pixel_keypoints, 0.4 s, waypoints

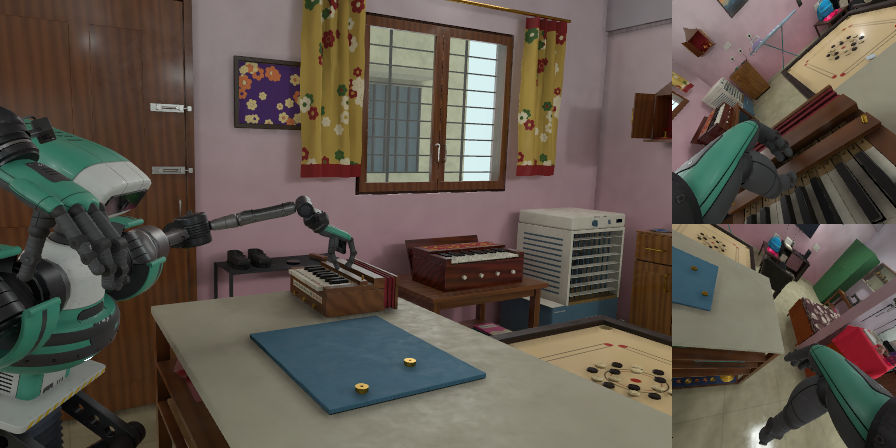R -310 59 631, -2 99 13, 99 3 -11, 96, tips 15 -12 123, 21 106 124, 4 106 125, -13 107 122, -28 104 102. L 22 126 1663, 8 98 17, -91 15 -40, 22, tips 14 -27 125, 24 -64 126, 6 -65 126, -10 -43 56, -22 -42 51. Base. Camera 466, 2 -99 -13

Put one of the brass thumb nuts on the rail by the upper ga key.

R233420499 L517502411511567409527562414t500504500i500492500m500494500r500503509l501502507 B500500500
